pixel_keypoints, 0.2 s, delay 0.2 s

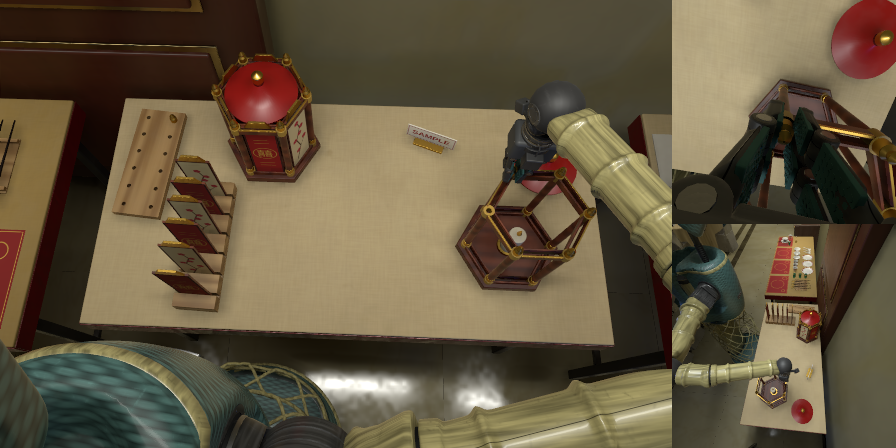R 364 -114 1087, 2 33 94, 99 11 -6, 13. Base. Camera 1252, -1 -34 -94

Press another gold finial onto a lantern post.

R695374501663413501689418500 B500500500
